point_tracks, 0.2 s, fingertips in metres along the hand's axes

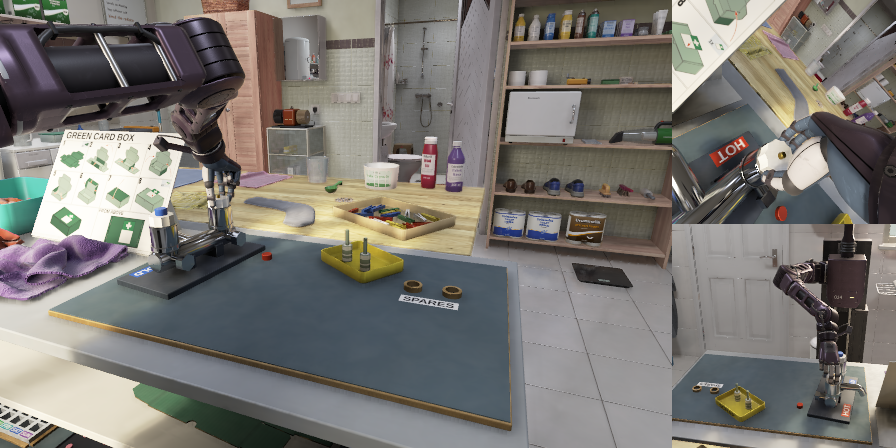R -251 -52 901, 1 95 31, 18 -31 93, 34, tips 17 15 104, 20 63 105, 3 60 104, -8 36 47, -18 35 42. Base. Camera 1155, -1 -95 -30
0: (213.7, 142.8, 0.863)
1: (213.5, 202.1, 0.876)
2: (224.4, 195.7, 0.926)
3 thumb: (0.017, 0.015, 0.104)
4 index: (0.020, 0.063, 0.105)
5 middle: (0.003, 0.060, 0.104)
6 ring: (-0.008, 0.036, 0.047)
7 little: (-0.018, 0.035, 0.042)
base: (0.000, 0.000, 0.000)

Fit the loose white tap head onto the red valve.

0: (214.1, 150.2, 0.869)
1: (214.4, 208.1, 0.886)
2: (223.5, 203.5, 0.923)
3 thumb: (0.018, 0.054, 0.088)
4 index: (0.018, 0.040, 0.098)
5 middle: (0.004, 0.042, 0.098)
6 ring: (-0.009, 0.036, 0.046)
7 little: (-0.017, 0.034, 0.043)
